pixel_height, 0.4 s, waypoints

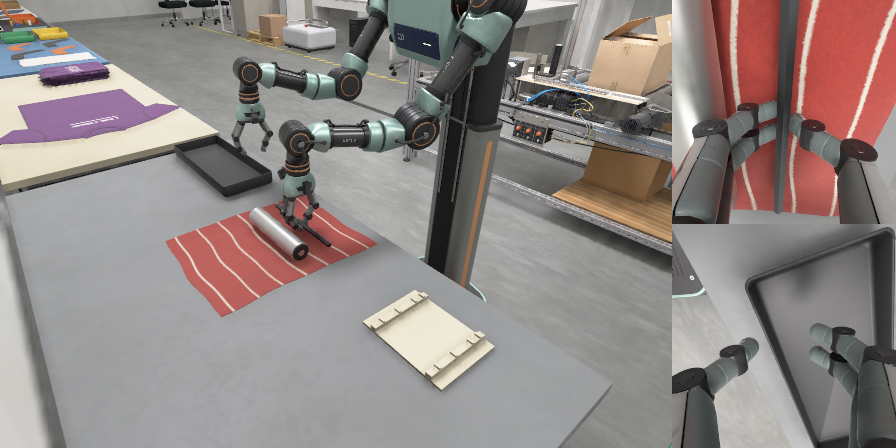R -266 514 1252, -3 100 -2, -92 -4 -38, 46, tips 0 -32 146, 12 31 147, -12 31 147. L -98 596 942, 0 100 0, 79 0 61, 5, tips 0 11 144, 12 -11 146, -12 -11 146. Base. Camera 620, -1 54 84, 100 1 0

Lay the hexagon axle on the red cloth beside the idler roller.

R252147106500500500501t500500500i500500500m500500500 L300223022500500500495t500476487i500521490m500521490 B500500500
